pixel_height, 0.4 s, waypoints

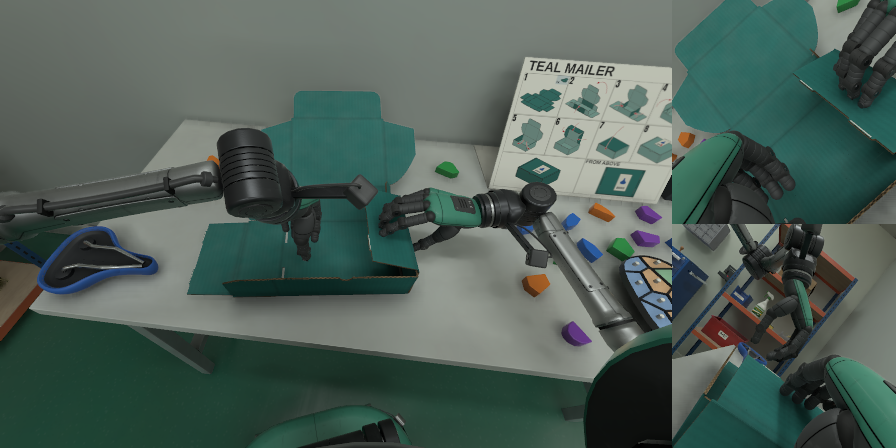R 133 418 308, -66 75 0, -75 -66 -3, 74, tips 15 2 125, 21 91 126, 3 91 125, -13 91 122, -27 93 108. L -35 381 265, 5 99 -16, -13 -16 -98, 25, tips 15 -27 125, 21 -67 126, 4 -67 126, -12 -68 121, -27 -69 110. Base. Head -13 44. Camera 508, 2 78 63, 100 -3 0

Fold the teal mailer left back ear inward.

R400237088500500499499t500500500i500500499m501496500r500500500l500500500 L260217105483490486499t500500500i500500500m500501500r500500500l500501500 B500500500 E501500
